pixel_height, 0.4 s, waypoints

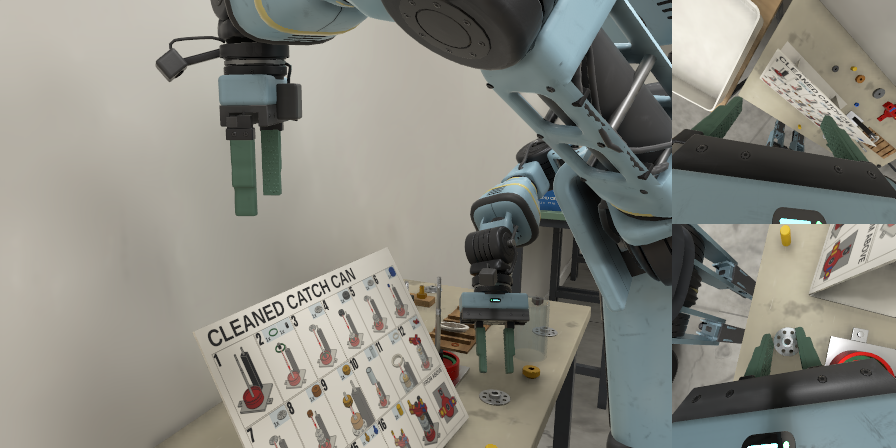R 262 454 937, -5 85 -53, -100 0 10, 32. L -82 104 630, 0 100 0, 10 0 99, 110. Base. Camera 515, 0 21 98, 100 2 0

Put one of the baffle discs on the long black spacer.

R494387019 L259192411 B500500500
